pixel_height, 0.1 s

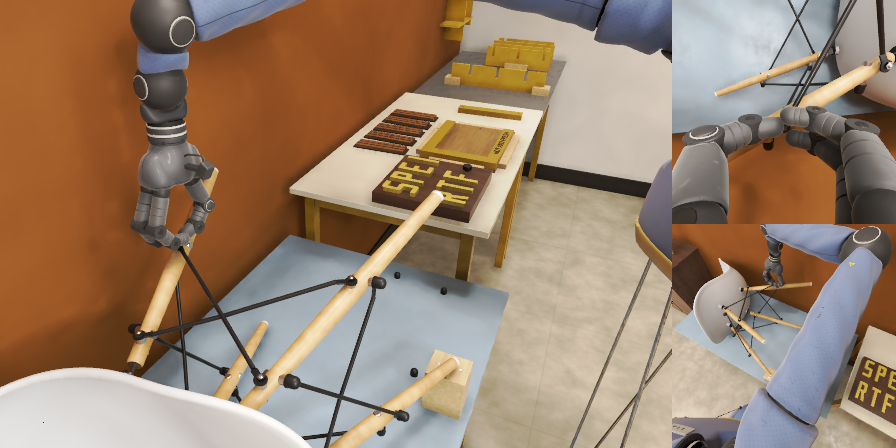R -267 491 759, -1 99 -11, -55 -10 -83, 0, tips 0 -12 158, 15 5 157, -15 13 161. Base. Camera 889, 0 51 86, 100 0 0

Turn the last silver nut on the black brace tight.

R178242398500549499500t500506496i500500500m500491496 B500500500
